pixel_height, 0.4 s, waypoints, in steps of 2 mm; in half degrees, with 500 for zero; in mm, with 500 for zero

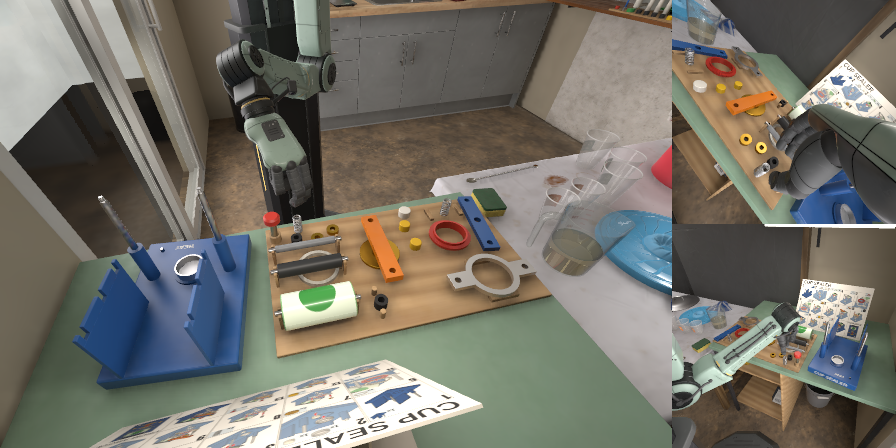R -102 421 549, -1 100 0, 54 0 -84, 37, tips 20 28 148, 31 84 150, 9 84 150, -13 48 80. Camera 1328, -1 69 72, 100 1 0

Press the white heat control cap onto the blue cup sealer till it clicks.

R364182453500461499499t500500500i500499500m500500500r500500499
